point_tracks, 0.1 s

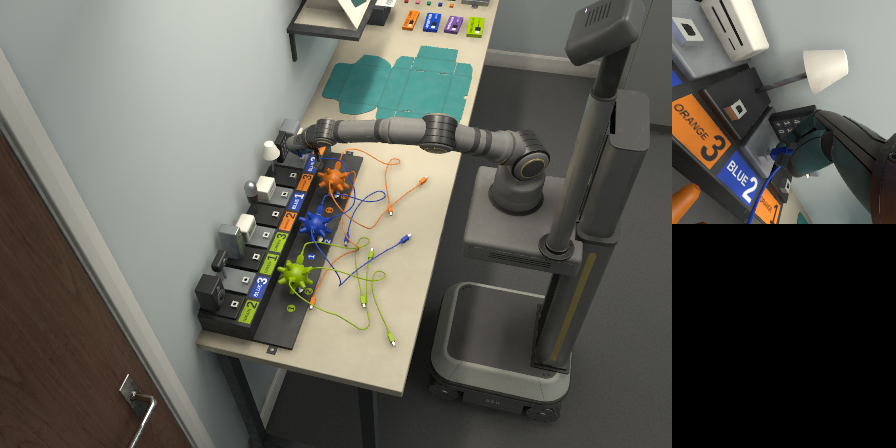R -105 -209 1981, 13 27 95, -95 -26 20, 0, tips 7 35 102, 13 51 106, 6 38 52. Base. Camera 1491, -7 -64 -77
0: (292.0, 136.5, 1.867)
1: (302.8, 153.4, 1.979)
2: (296.5, 151.8, 1.983)
3: (0.007, 0.035, 0.102)
4: (0.013, 0.051, 0.106)
5: (0.006, 0.038, 0.052)
base: (0.000, 0.000, 0.000)

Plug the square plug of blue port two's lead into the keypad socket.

0: (294.9, 131.9, 1.878)
1: (304.3, 153.7, 1.986)
2: (298.1, 152.0, 1.990)
3: (0.016, 0.060, 0.089)
4: (0.020, 0.019, 0.089)
